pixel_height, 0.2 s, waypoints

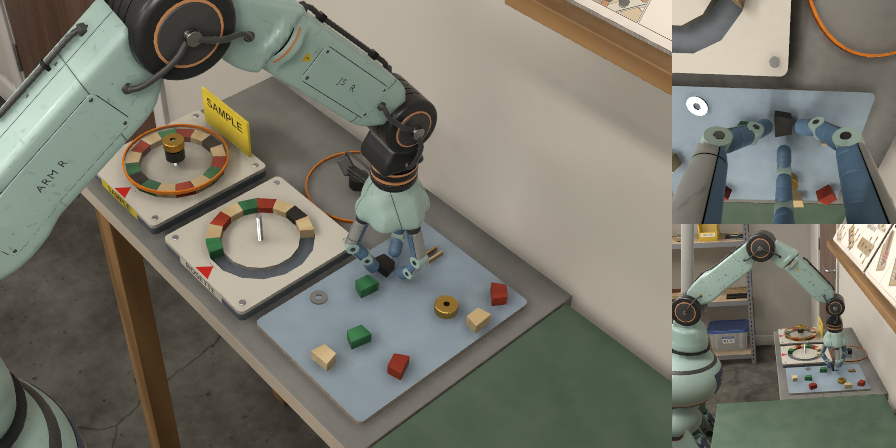R 69 969 936, 0 100 0, 98 0 21, 30, tips 0 -23 146, 20 11 146, -20 11 146. Base. Camera 1002, 0 69 72, 100 1 0

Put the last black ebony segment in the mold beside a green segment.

R389262028500500500499t500501500i498499500m502499500
